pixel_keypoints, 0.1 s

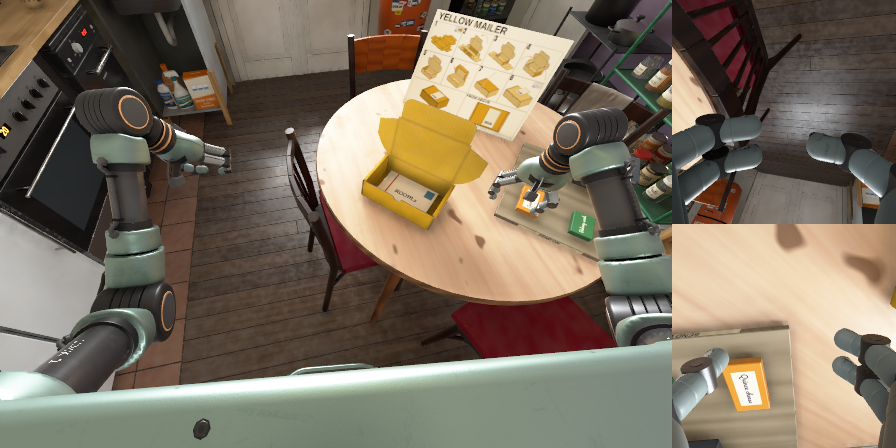R 443 -59 669, 7 42 91, -82 -50 29, 80, tips 0 -51 145, 12 45 146, -12 45 146. L -283 -128 635, 22 17 96, -97 11 20, 29, tips 0 24 129, 12 -23 130, -12 -22 130. Base. Camera 1395, 0 -54 -84

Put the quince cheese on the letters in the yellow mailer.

R726404536713462530674438527t500502500i500498500m500498500 L340384502369420503390415500t500500500i500500500m500500500 B500500500
